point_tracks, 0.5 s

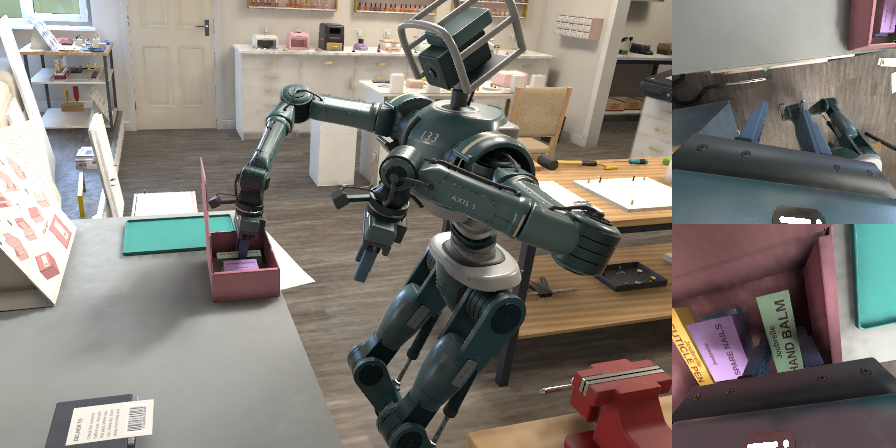R -244 84 1470, -22 92 33, -26 -38 89, 35. L 46 75 1038, -28 78 55, 8 -55 83, 44. Base. Camera 688, 5 -92 -39
0: (247.1, 212.4, 1.431)
1: (240.3, 260.9, 1.446)
2: (237.9, 251.5, 1.495)
10: (382.9, 211.4, 0.972)
11: (361.6, 253.9, 1.064)
12: (360.0, 275.8, 1.011)
base: (0.000, 0.000, 0.000)

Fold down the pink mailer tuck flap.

0: (247.2, 212.7, 1.431)
1: (240.6, 262.2, 1.440)
2: (237.6, 250.7, 1.501)
10: (383.0, 211.4, 0.972)
11: (361.7, 253.9, 1.064)
12: (360.1, 275.9, 1.011)
